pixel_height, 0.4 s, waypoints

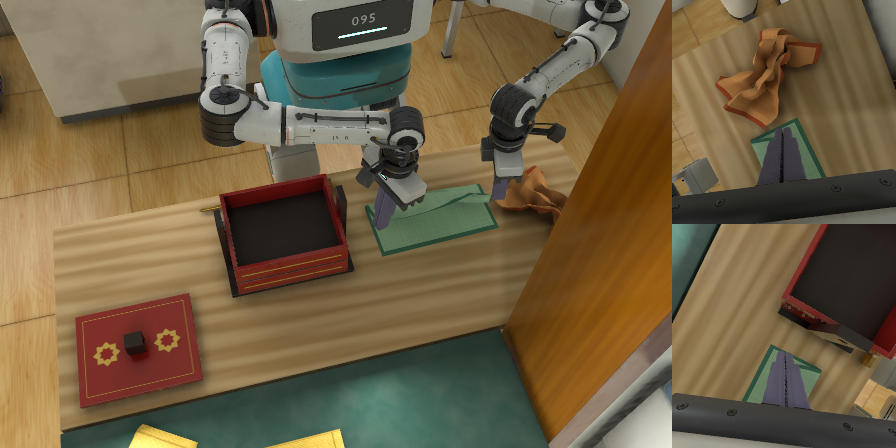R 95 1138 755, -10 99 -6, -57 -1 82, 0. L 338 1138 827, 11 99 1, -3 1 -100, 1. Base. Camera 1227, 0 84 55, 100 -1 0

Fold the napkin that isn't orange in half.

R383246033500473498499 L498216033499527501499 B500500500
